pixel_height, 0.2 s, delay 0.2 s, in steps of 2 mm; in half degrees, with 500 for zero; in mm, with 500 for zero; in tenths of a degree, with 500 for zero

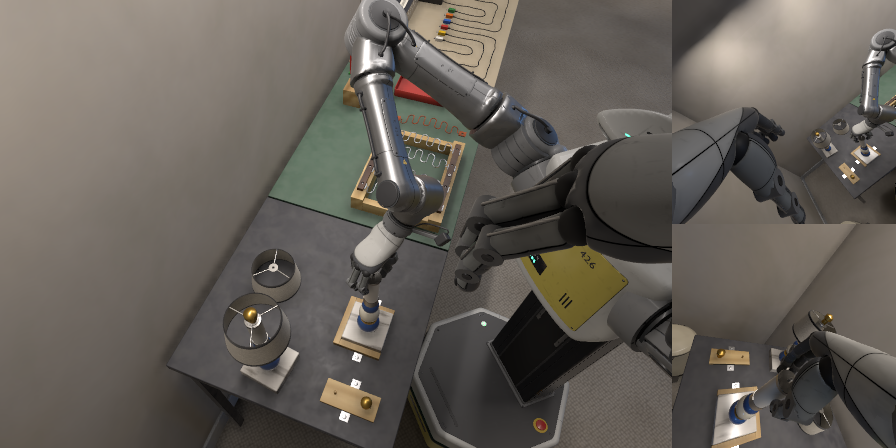R 72 874 463, 1 100 0, -83 1 -56, 39, tips 14 23 134, 26 78 135, 7 79 135, -11 43 71. L 149 249 129, 0 100 0, 89 0 -46, 104, tips 9 10 133, 25 -112 135, 6 -113 135, -11 -113 131. Base. Camera 1915, -1 82 58, 100 1 0

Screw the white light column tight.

R372279521498453500499t500500500i500500500m500500500r500500499 L578283833 B500500500
